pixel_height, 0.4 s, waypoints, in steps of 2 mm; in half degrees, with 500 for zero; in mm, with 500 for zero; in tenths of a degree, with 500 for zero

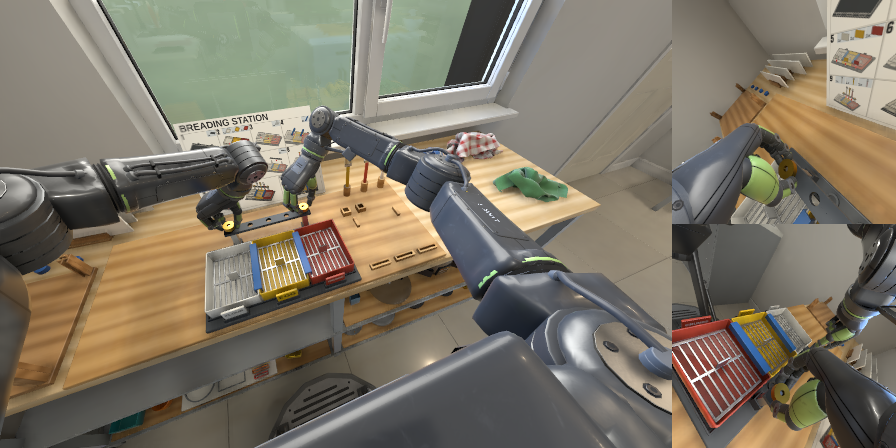R -91 440 456, -1 100 1, -73 0 -68, 22, tips 15 28 124, 24 64 125, 6 65 125, -10 40 62, -21 39 56. L -280 439 387, -1 100 -1, 100 1 -1, 22, tips 15 -28 124, 24 -64 125, 6 -66 125, -10 -40 60, -21 -41 55. Base. Camera 1369, 0 75 66, 100 0 0

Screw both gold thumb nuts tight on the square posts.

R303205465499582500485t501512497i499494498m500494498r500500495l500500496 L227223465500582500485t502488497i499505499m500505498r500499497l500499497 B500500500
